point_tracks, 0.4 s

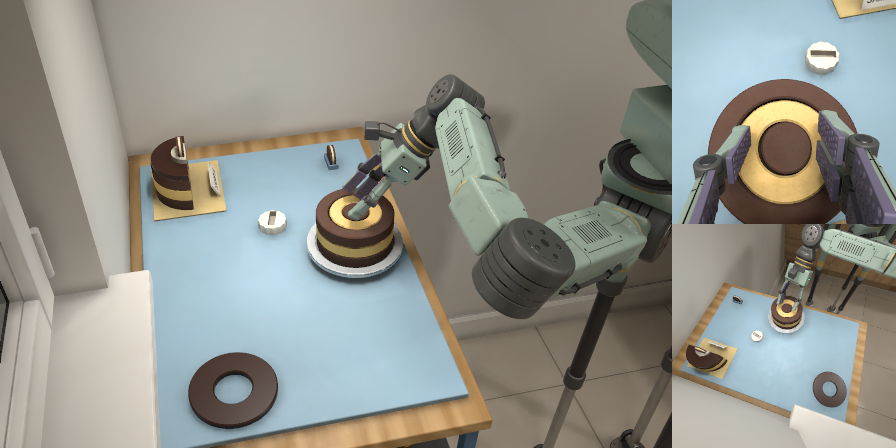R 38 -44 1277, -61 59 53, 2 -66 75, 55. Base. Camera 943, 0 -75 -66
0: (401.9, 153.4, 1.213)
1: (357.2, 211.5, 1.249)
2: (356.8, 184.4, 1.305)
base: (0.000, 0.000, 0.000)

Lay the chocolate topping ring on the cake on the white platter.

0: (377.0, 154.6, 1.159)
1: (336.7, 218.2, 1.198)
2: (335.1, 190.5, 1.251)
